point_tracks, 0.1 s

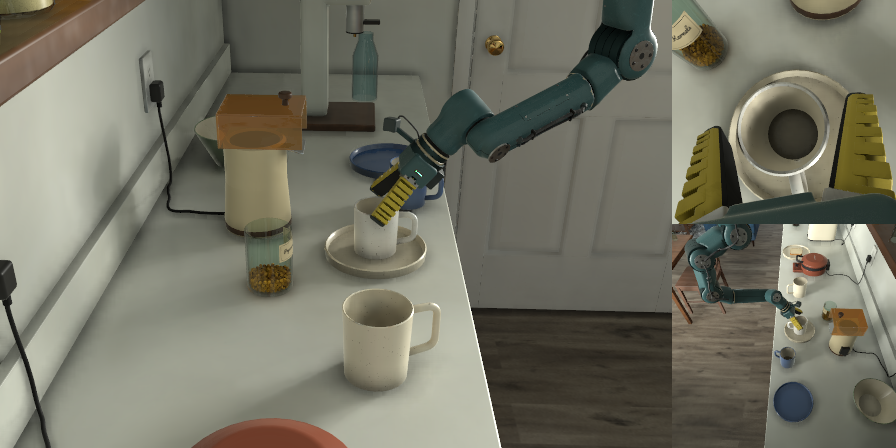R 72 -31 1369, -65 66 37, 4 -46 89, 92. Camera 691, 1 -89 -46
0: (420.1, 159.9, 1.325)
1: (374.7, 219.8, 1.320)
2: (374.2, 192.9, 1.419)

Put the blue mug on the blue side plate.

0: (428.6, 136.7, 1.324)
1: (386.2, 199.0, 1.323)
2: (387.0, 174.0, 1.422)
